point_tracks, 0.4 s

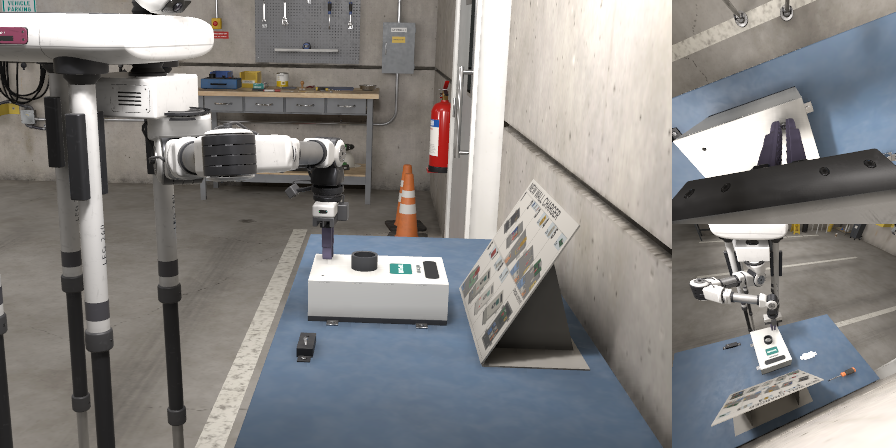R -18 63 1731, 0 97 25, 16 -25 95, 8. Base. Camera 584, 1 -97 -24
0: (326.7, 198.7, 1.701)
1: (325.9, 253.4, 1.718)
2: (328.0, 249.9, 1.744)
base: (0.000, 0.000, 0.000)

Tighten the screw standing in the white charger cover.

0: (325.9, 198.7, 1.700)
1: (321.6, 252.3, 1.726)
2: (329.6, 251.2, 1.735)
